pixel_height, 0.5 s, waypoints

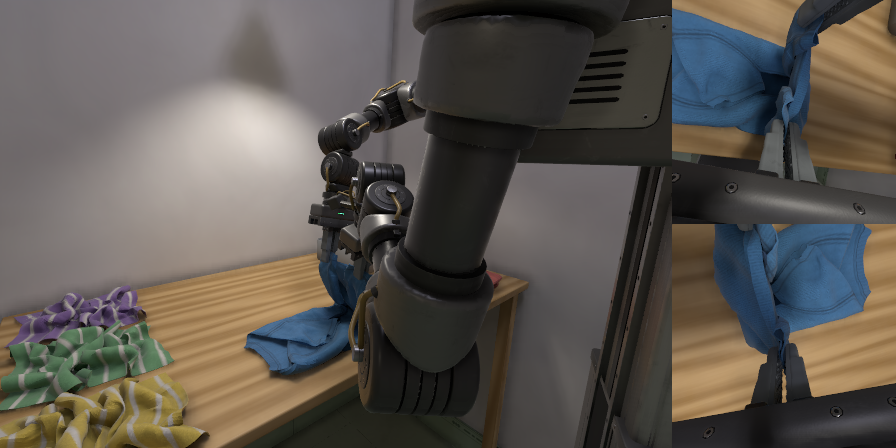R -14 240 750, -13 98 -17, -77 -21 -61, 6. L 57 237 650, -9 91 41, 77 -20 61, 4. Base. Camera 391, 0 21 98, 100 -2 0

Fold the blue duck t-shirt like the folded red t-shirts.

R317260148503500497501 L350275151499500503502 B500500500
